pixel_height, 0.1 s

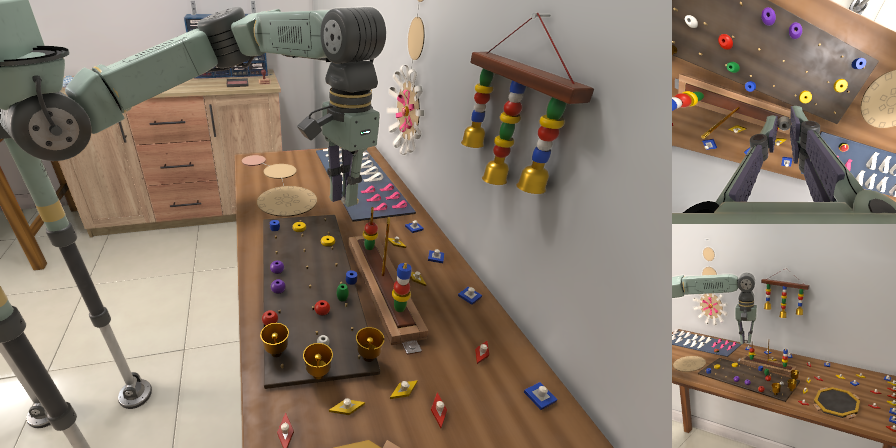R 23 327 602, -1 100 0, -53 0 85, 16. Base. Camera 468, 1 54 84, 100 -1 0

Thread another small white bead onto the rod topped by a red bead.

R359189146500519499498 B500500500
